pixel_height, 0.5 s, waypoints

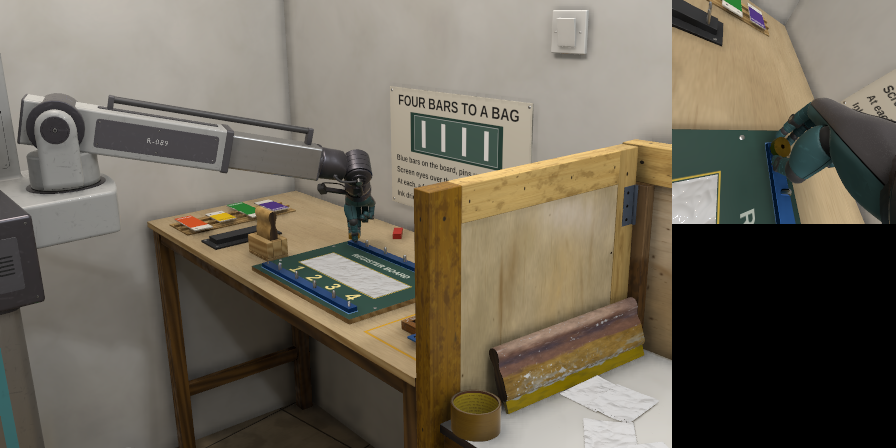R 21 605 1875, -1 100 0, 5 0 100, 20, tips 12 29 122, 23 65 123, 5 63 123, -8 29 64, -17 31 56. Base. Camera 645, -1 29 96, 100 4 0

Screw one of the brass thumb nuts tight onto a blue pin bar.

R353234039500551499485t506519494i499492497m501487495r500500499l501500501 B500500500
